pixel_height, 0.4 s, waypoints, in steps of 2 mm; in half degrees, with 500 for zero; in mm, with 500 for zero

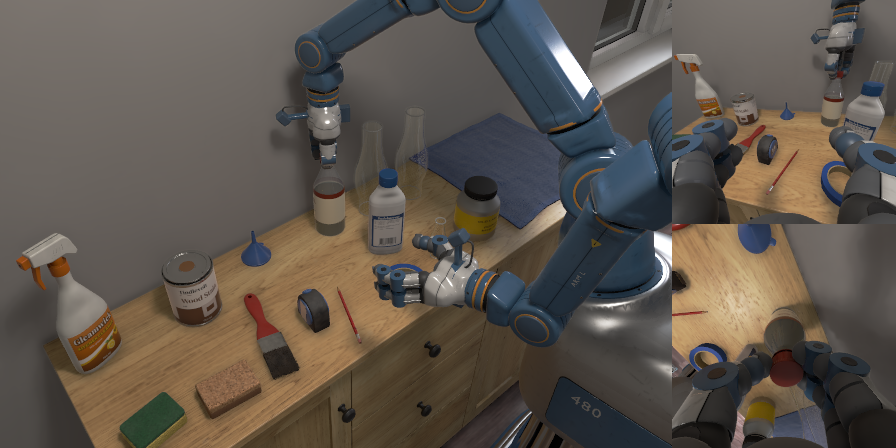R -34 623 958, 0 100 0, -15 0 99, 19, tips 0 -22 115, 15 17 117, -16 23 118. L 95 624 648, -78 13 61, 62 1 79, 85, tips 0 54 116, 15 -53 118, -15 -53 117. Camera 1552, -1 64 77, 100 2 0

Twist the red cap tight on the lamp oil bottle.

R324152465500500500486t500501499i499500500m501498499 L405261464500500500501t500500500i500500500m500500500
